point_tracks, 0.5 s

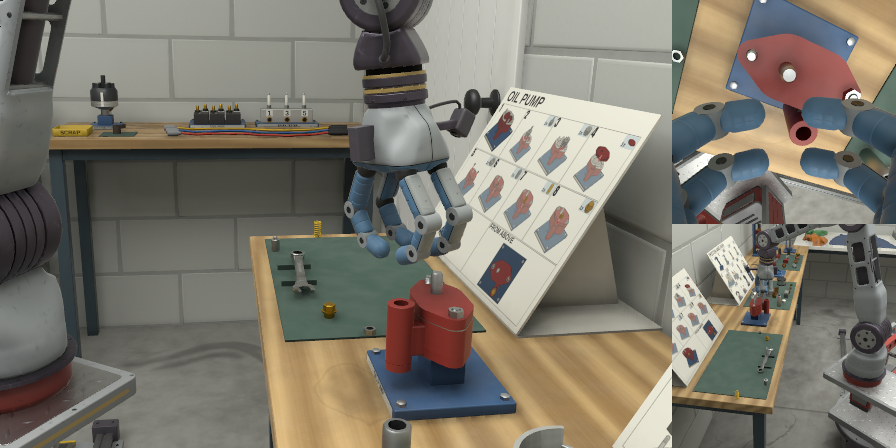R 71 33 682, 10 97 22, 55 14 -83, 21, tips 18 -18 131, 18 19 131, -18 18 131, -18 -18 131. Camera 343, 2 -96 -26
0: (397.8, 134.3, 0.655)
1: (394.3, 252.8, 0.699)
2: (420.8, 260.2, 0.665)
3: (0.018, -0.018, 0.131)
4: (0.018, 0.019, 0.131)
5: (-0.018, 0.018, 0.131)
6: (-0.018, -0.018, 0.131)

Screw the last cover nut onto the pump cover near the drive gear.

0: (362.1, 184.4, 0.758)
1: (348.7, 283.1, 0.805)
2: (373.0, 292.9, 0.774)
5: (-0.018, 0.018, 0.130)
